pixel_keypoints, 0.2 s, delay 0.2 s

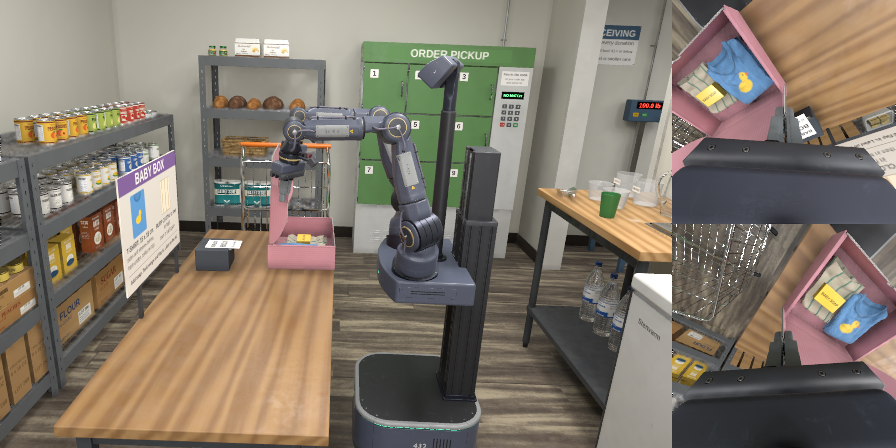R -181 -199 1983, -17 96 21, 65 27 -71, 2. L -167 -84 1617, -17 92 36, -58 20 -79, 2. Base. Camera 666, 4 -95 -30

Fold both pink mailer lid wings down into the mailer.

R459379497454423496455424500 L454406505448459505449459501 B500500500
